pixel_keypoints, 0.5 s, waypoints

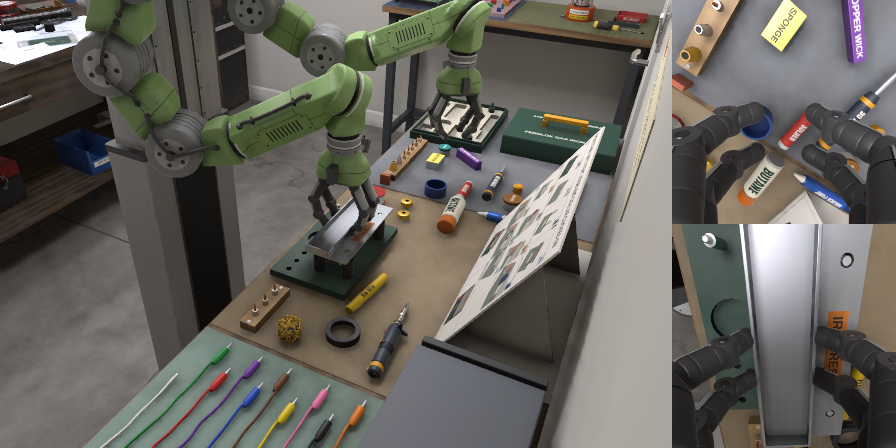R 14 -8 1100, 0 83 56, 88 27 -39, 41, tips 18 -28 146, 18 29 146, -18 29 145, -18 -28 146. L 263 -211 1316, -1 83 56, 99 -7 12, 30, tips 18 23 147, 18 -23 147, -18 -23 147, -18 23 146. Base. Camera 1551, 1 -83 -56

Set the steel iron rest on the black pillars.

R507416507495495503517504509t500529488i500461482m500462483r500541480 L621282500626358500602360500t500500500m500501499r500500500 B500500500
